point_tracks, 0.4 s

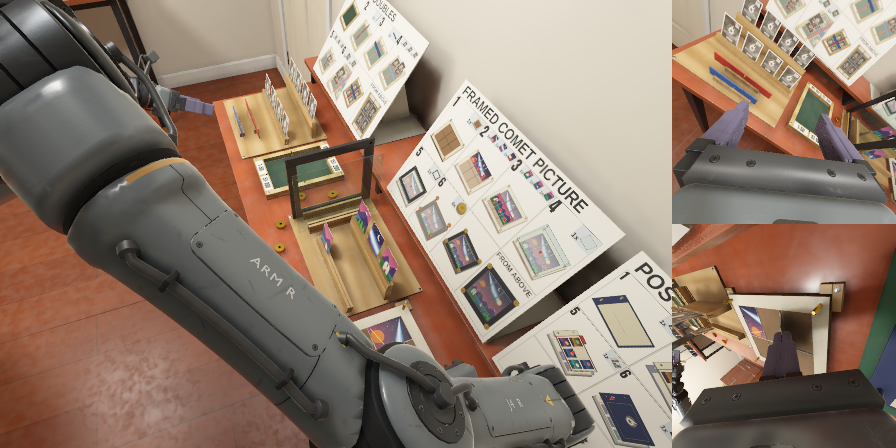R 168 284 736, -33 9 94, 28 96 0, 0. L -352 -307 1059, 76 4 65, 60 35 -72, 94. Base. Camera 807, -1 -62 -78
0: (469.6, 399.9, 0.624)
1: (425.7, 373.8, 0.736)
2: (428.8, 384.4, 0.736)
10: (152.1, 94.6, 0.982)
11: (208.6, 109.0, 1.018)
12: (193.0, 102.6, 1.100)
base: (0.000, 0.000, 0.000)

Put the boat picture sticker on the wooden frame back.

0: (469.9, 399.6, 0.624)
1: (423.8, 366.9, 0.737)
2: (430.9, 391.2, 0.736)
10: (152.1, 94.6, 0.982)
11: (208.5, 109.1, 1.018)
12: (193.0, 102.7, 1.100)
